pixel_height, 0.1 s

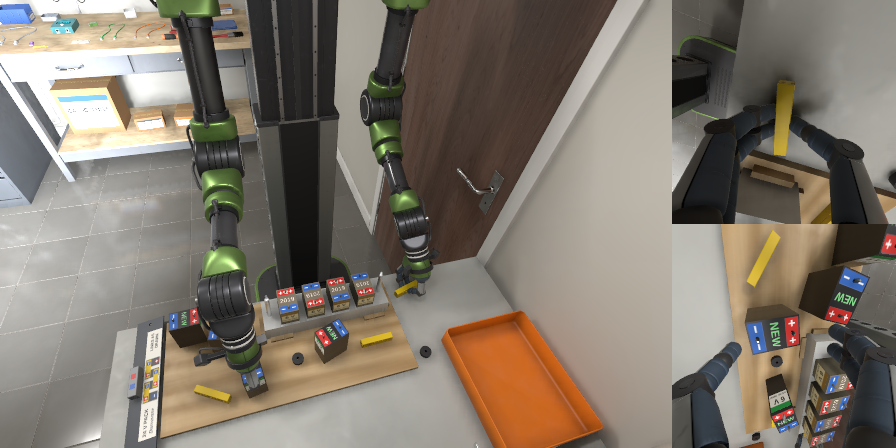R -160 751 299, -11 97 23, -40 -25 88, 96, tips 0 -57 145, 12 56 147, -12 56 147. L 255 882 572, -2 100 4, 50 5 -86, 9, tips 0 12 144, 12 -14 146, -12 -14 146. Base. Camera 901, 3 73 68, 100 -4 0

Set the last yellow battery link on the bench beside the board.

R247357145500500500501t500500500i500500500m500500500 L407286020500500500491t500464476i500532481m500534480 B500500500
